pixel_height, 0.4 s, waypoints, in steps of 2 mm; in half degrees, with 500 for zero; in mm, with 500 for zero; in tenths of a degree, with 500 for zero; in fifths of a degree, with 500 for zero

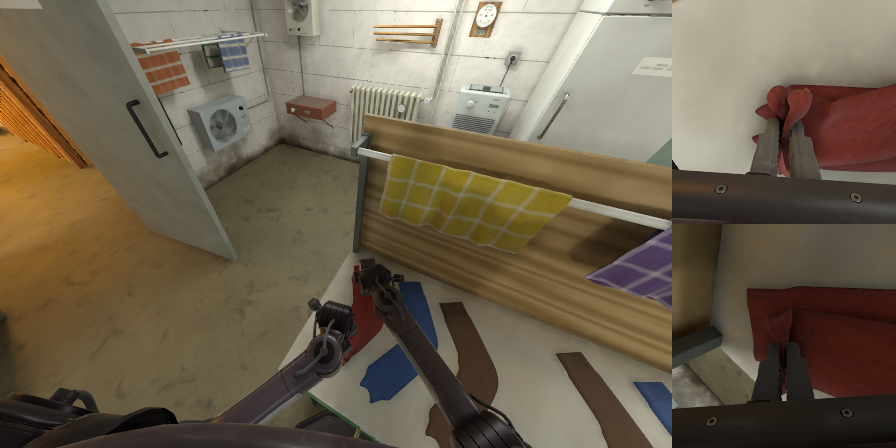R 98 699 443, -3 82 57, 4 57 -82, 4. L 0 709 207, 0 100 1, 80 -1 60, 8. Base. Head 9 45. Camera 1524, 0 70 71, 100 0 0

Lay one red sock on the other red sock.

R362271416500499500532 L335347406500500501497 B500500500
